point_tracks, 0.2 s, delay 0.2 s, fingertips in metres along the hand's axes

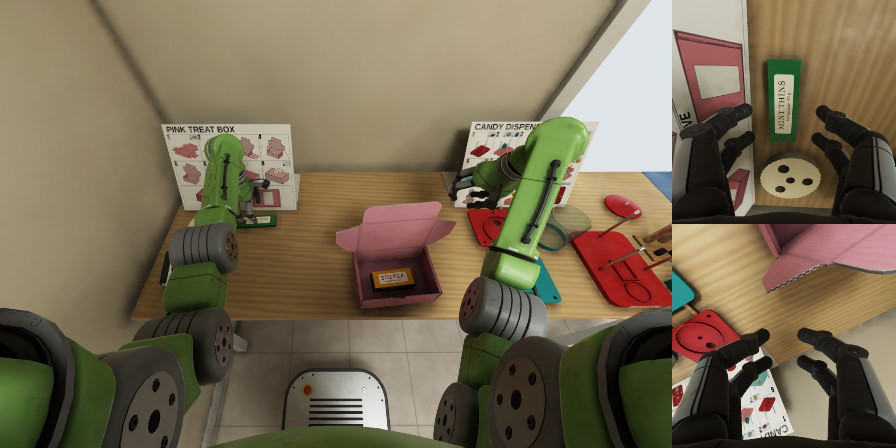R 344 -76 672, -13 25 96, -90 -44 0, 30, tips 19 -23 147, 18 23 146, -18 23 147, -18 -23 147. L -290 -46 864, 0 57 82, 6 82 -57, 70, tips 19 43 146, 18 -43 147, -18 -43 147, -18 43 147. Base. Head 0 55. Camera 1605, 0 -57 -82
0: (497.7, 174.7, 0.557)
1: (472.7, 198.6, 0.672)
2: (455.8, 190.3, 0.672)
3 thumb: (0.019, -0.023, 0.147)
4 index: (0.018, 0.023, 0.146)
5 middle: (-0.018, 0.023, 0.147)
6 ring: (-0.018, -0.023, 0.147)
10: (239.1, 185.1, 0.765)
11: (248.1, 220.3, 0.838)
12: (251.7, 199.3, 0.889)
13 thumb: (0.019, 0.043, 0.146)
14 index: (0.018, -0.043, 0.147)
15 middle: (-0.018, -0.043, 0.147)
16 ring: (-0.018, 0.043, 0.147)
base: (0.000, 0.000, 0.000)
head: (0.001, 0.959)

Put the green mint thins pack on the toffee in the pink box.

0: (497.6, 174.7, 0.558)
1: (472.6, 198.6, 0.673)
2: (455.6, 190.3, 0.673)
4 index: (0.018, 0.023, 0.147)
5 middle: (-0.018, 0.024, 0.146)
10: (244.9, 197.2, 0.813)
11: (253.2, 228.2, 0.889)
12: (255.9, 210.1, 0.935)
13 thumb: (0.019, 0.038, 0.146)
14 index: (0.018, -0.037, 0.147)
15 middle: (-0.018, -0.037, 0.147)
16 ring: (-0.018, 0.037, 0.147)
